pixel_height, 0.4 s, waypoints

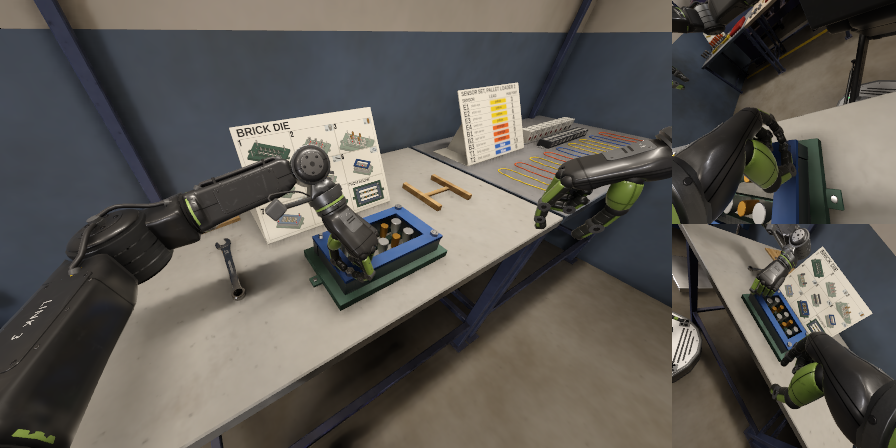R 355 237 292, 0 100 0, -87 0 50, 19, tips 15 23 124, 15 71 126, 7 43 74, -10 40 66, -21 40 60. L 29 374 311, 1 100 -1, -81 1 59, 5, tips 19 -33 106, 20 -60 108, 6 -45 63, -10 -42 56, -22 -42 51. Base. Camera 438, 0 62 78, 100 0 0

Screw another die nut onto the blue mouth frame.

R560225201500500500501t500499500i500500499m500500500r500500500l500500500 L350273065500500500495t500498499i500502499m500501500r500500500l501500500 B500500500
